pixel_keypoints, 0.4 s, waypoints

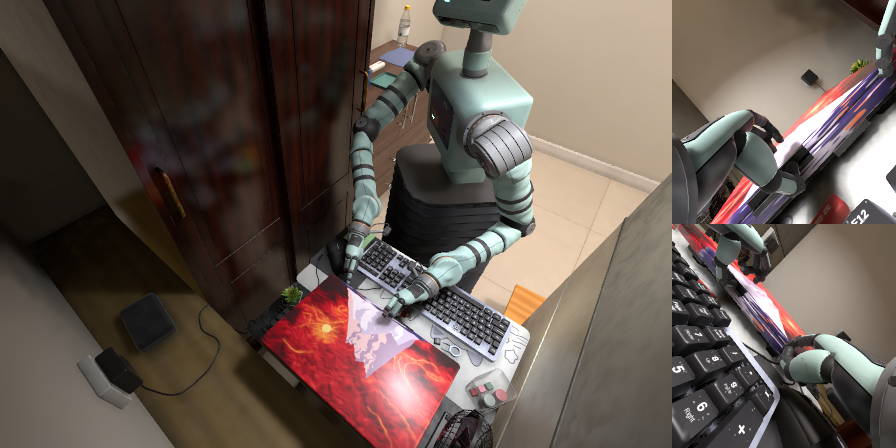R 40 144 970, -19 90 38, -34 31 -89, 0, tips 27 65 80, 25 92 102, 4 34 54. L 131 239 842, -56 80 22, 53 15 83, 20, tips 14 -16 91, 14 -61 91, 5 -37 62. Camera 836, 2 -67 -74

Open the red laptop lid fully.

R520519500513570501510575501t501500500i498502500m500500500 L579585495552638489548639502t500497500i499499500m500500501
